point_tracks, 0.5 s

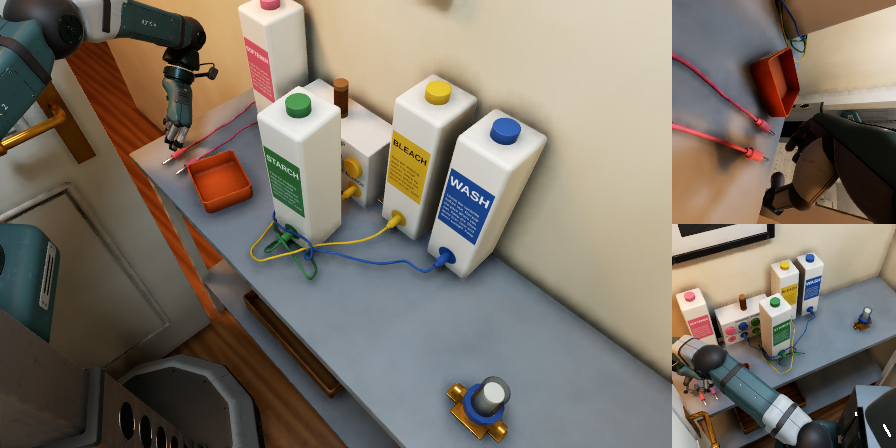R -387 -192 1033, -55 63 55, 33 77 -55, 23, tips 16 20 106, 17 73 108, 6 44 74. Base. Camera 760, -1 -60 -80
0: (186.3, 99.2, 0.967)
1: (166.2, 133.9, 1.044)
2: (168.6, 146.2, 1.021)
3: (0.016, 0.020, 0.106)
4: (0.017, 0.073, 0.108)
5: (0.006, 0.044, 0.074)
base: (0.000, 0.000, 0.000)

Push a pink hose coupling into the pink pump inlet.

0: (186.4, 102.7, 0.976)
1: (167.4, 137.4, 1.055)
2: (169.4, 149.4, 1.030)
4: (0.016, 0.073, 0.108)
